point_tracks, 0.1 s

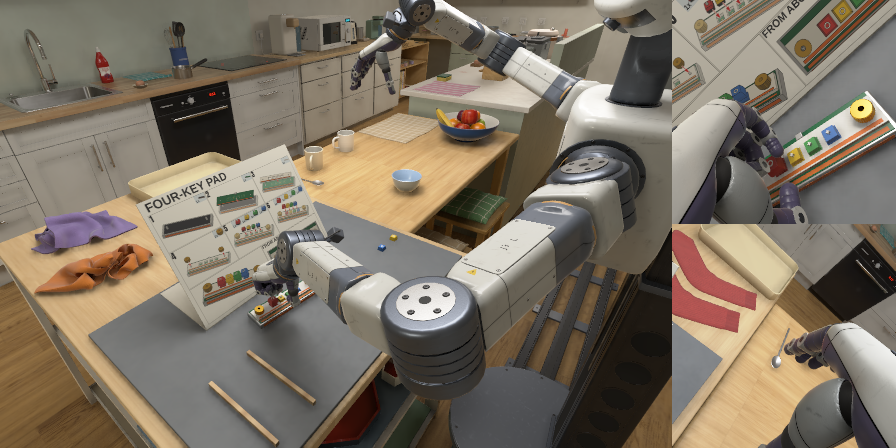R 98 -368 1025, 3 85 53, -83 -28 49, 96, tips 15 -12 123, 21 106 124, 4 106 125, -13 107 122, -28 104 102. L -116 165 842, 3 85 53, 69 37 -62, 16, tips 18 -26 106, 16 -70 112, 7 -44 74, -10 -40 66, -21 -39 59. Base. Camera 633, -3 -85 -53
0: (372.5, 37.7, 0.961)
1: (390.7, 89.1, 0.997)
2: (353.1, 84.7, 1.053)
3: (0.015, -0.012, 0.123)
4: (0.021, 0.106, 0.124)
5: (0.004, 0.106, 0.125)
6: (-0.013, 0.107, 0.122)
7: (-0.028, 0.104, 0.102)
10: (276.8, 254.1, 0.778)
11: (287.7, 301.4, 0.831)
12: (278.0, 293.6, 0.853)
13: (0.018, -0.026, 0.106)
14: (0.016, -0.070, 0.112)
15: (0.007, -0.044, 0.074)
16: (-0.010, -0.040, 0.066)
17: (-0.021, -0.039, 0.059)
base: (0.000, 0.000, 0.000)

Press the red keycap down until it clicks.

0: (372.9, 37.5, 0.962)
1: (391.1, 88.8, 0.997)
2: (353.5, 84.5, 1.053)
10: (296.8, 239.7, 0.806)
11: (306.4, 286.5, 0.859)
12: (295.9, 279.0, 0.882)
13: (0.018, -0.025, 0.106)
14: (0.016, -0.070, 0.109)
16: (-0.010, -0.040, 0.065)
